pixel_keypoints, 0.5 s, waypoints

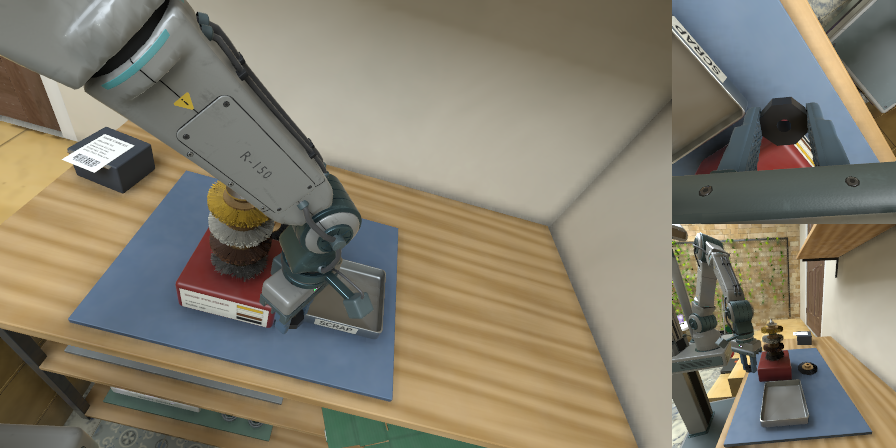R -67 141 537, -23 68 69, -61 45 -65, 34. Camera 605, 22 -68 -70

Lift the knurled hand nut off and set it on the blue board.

R457623615452672576443683621
